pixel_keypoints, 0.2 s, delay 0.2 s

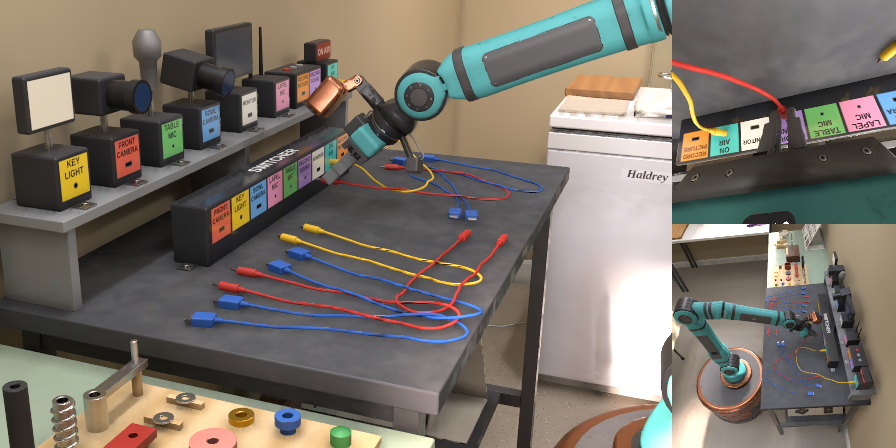R -5 -84 1517, -66 59 47, -37 30 -88, 10. Camera 463, 1 -95 -32

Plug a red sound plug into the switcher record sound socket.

R538359503494423500490427506
